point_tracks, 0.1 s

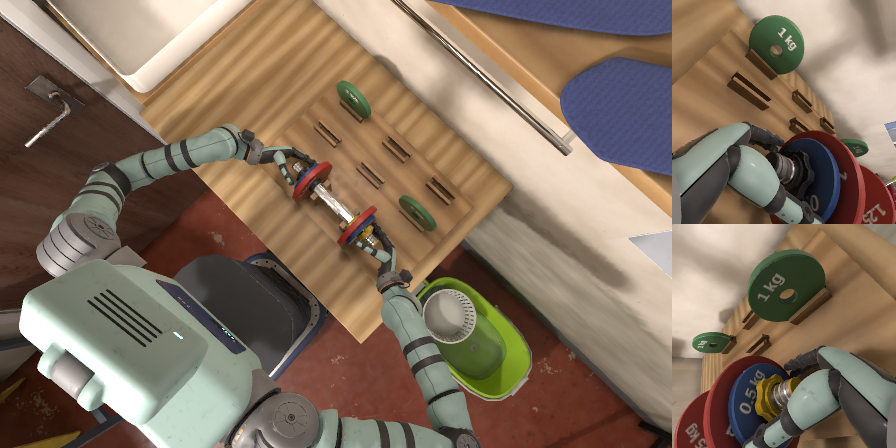R 75 27 988, -70 -70 11, 48 -36 80, 81, tips 14 -10 103, 17 89 104, 3 89 105. L -80 -125 1013, 70 70 -10, -58 48 -66, 81, tips 13 11 103, 18 -89 104, 3 -90 106. Base. Camera 1067, -1 -14 -99
0: (401.6, 269.6, 0.975)
1: (356.7, 242.4, 0.948)
2: (374.3, 226.4, 1.028)
3: (0.014, -0.010, 0.103)
4: (0.017, 0.089, 0.104)
5: (0.003, 0.089, 0.105)
10: (269.3, 139.5, 1.026)
11: (289.3, 180.9, 0.980)
12: (315.0, 164.6, 1.046)
13: (0.013, 0.011, 0.103)
14: (0.018, -0.089, 0.104)
15: (0.003, -0.090, 0.106)
base: (0.000, 0.000, 0.000)

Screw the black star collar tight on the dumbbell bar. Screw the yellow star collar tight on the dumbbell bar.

0: (402.5, 270.2, 0.975)
1: (357.6, 242.9, 0.948)
2: (375.2, 227.0, 1.028)
3: (0.013, -0.010, 0.103)
4: (0.018, 0.089, 0.104)
10: (268.4, 138.8, 1.025)
11: (288.4, 180.2, 0.980)
12: (314.1, 163.9, 1.046)
13: (0.013, 0.011, 0.104)
14: (0.018, -0.088, 0.104)
15: (0.003, -0.089, 0.105)
